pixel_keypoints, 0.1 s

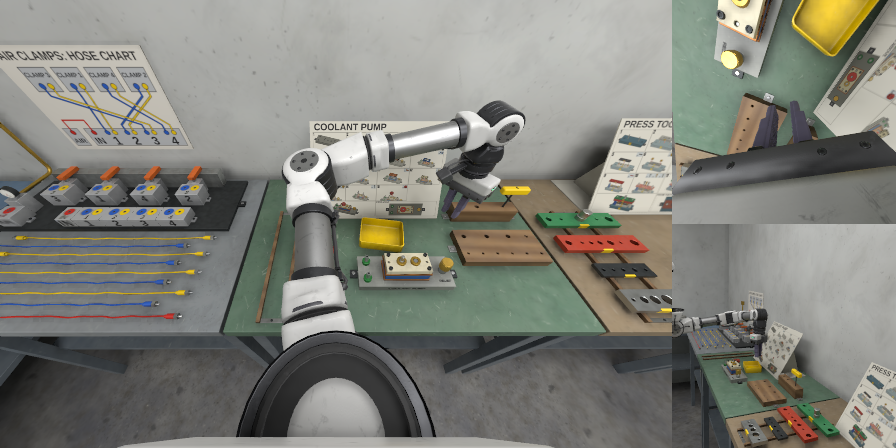R 300 -36 583, 0 67 74, -60 -59 53, 19. Base. Head 0 49. Camera 562, 0 -66 -75

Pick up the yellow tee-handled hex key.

R639407530626470531611461523 B500500500
